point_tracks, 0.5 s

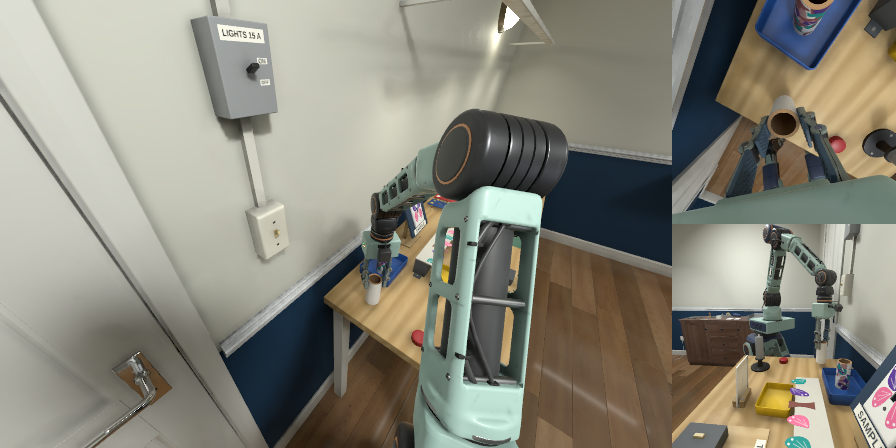R 125 183 755, -1 83 56, 99 -7 11, 46. Base. Camera 686, 0 -83 -56
0: (378.1, 251.5, 0.688)
1: (363.9, 280.9, 0.751)
2: (383.8, 279.0, 0.759)
base: (0.000, 0.000, 0.000)

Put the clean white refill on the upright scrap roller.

0: (409.5, 237.4, 0.619)
1: (391.0, 268.8, 0.690)
2: (412.7, 271.0, 0.683)
